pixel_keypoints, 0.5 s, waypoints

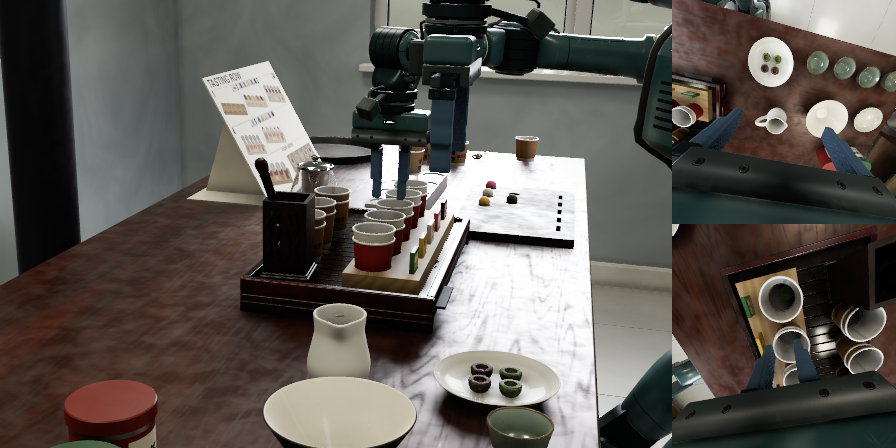R 80 -51 1308, -3 96 28, -97 -9 24, 26. L 120 -79 925, -2 96 27, -26 26 -93, 110. Base. Camera 476, 2 -96 -27

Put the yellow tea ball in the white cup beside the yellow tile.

R598304627611411624579407625 L617216500 B500500500
